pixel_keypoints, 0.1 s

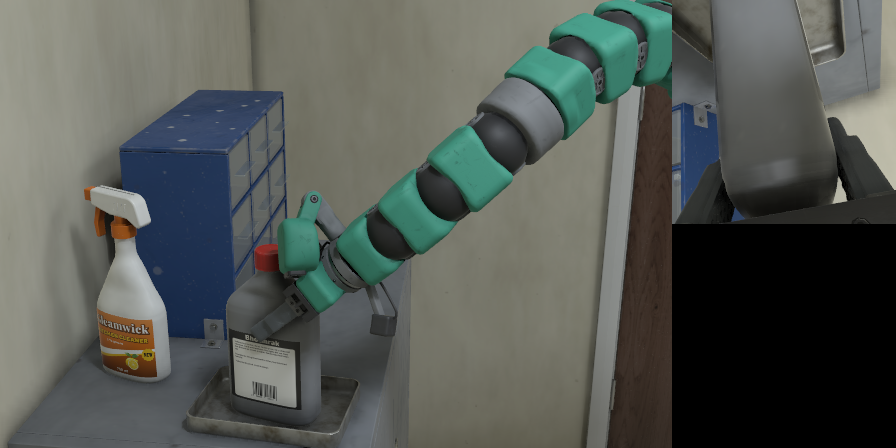R -77 120 1177, -68 54 50, -39 31 -87, 57. Camera 1547, -1 -94 -34

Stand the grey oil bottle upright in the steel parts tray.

R503566499450624496426655503
